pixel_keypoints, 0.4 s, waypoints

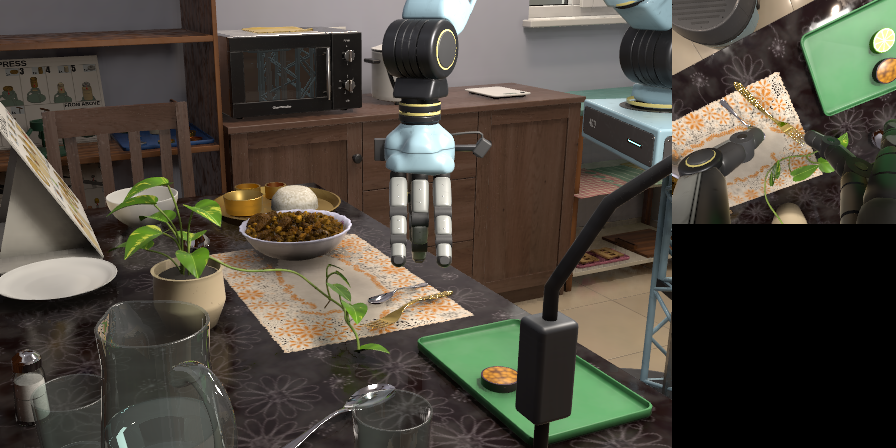R 122 23 1169, 2 96 28, -7 28 -96, 54, tips 0 -40 176, 30 125 157, 0 38 178, -30 125 157. Base. Camera 500, -1 -95 -30

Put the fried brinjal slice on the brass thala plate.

R633442377619560385643588375t500500500i500500500m500500500r500500500 B500500500
